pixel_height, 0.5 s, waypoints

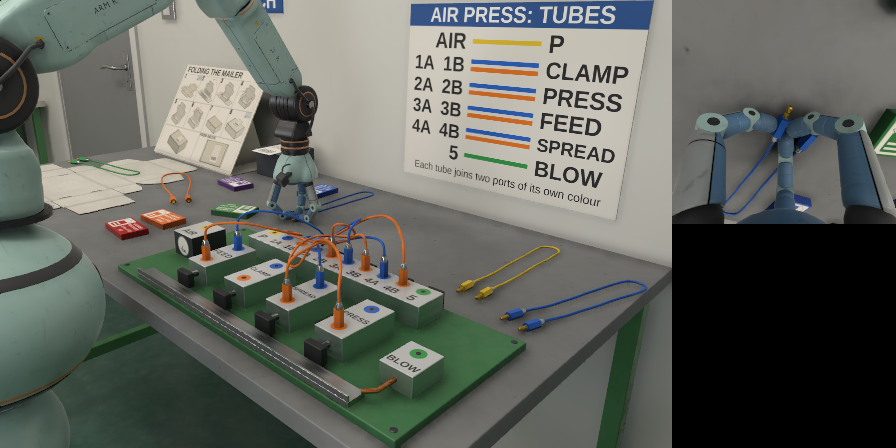R -84 419 1189, 0 100 0, -73 0 68, 12, tips 0 -17 132, 9 7 130, -10 8 130. Base. Camera 406, 0 34 94, 100 0 0

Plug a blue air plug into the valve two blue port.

R296211008500502500488t500508497i501496500m501493499 B500500500
